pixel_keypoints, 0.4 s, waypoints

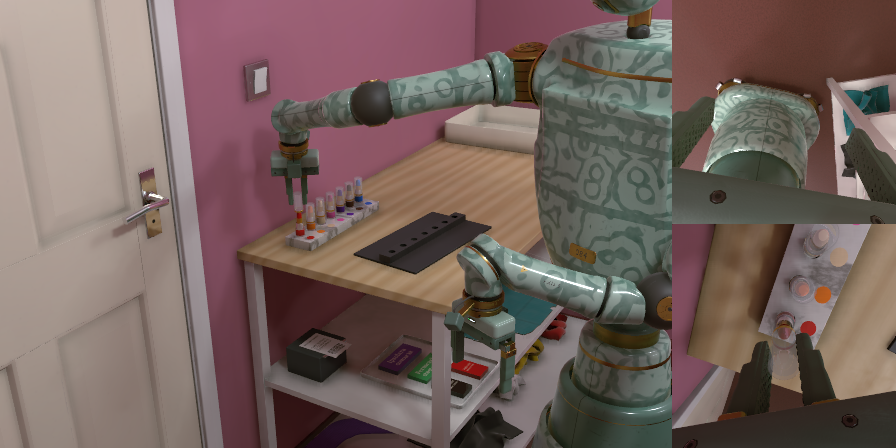R -91 -60 1955, 5 87 50, 100 -4 -3, 21. L 253 255 1424, 4 92 38, -55 -30 78, 110. Base. Camera 801, -4 -92 -38

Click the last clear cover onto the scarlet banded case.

R458398502458466501466466502 L645625500 B500500501
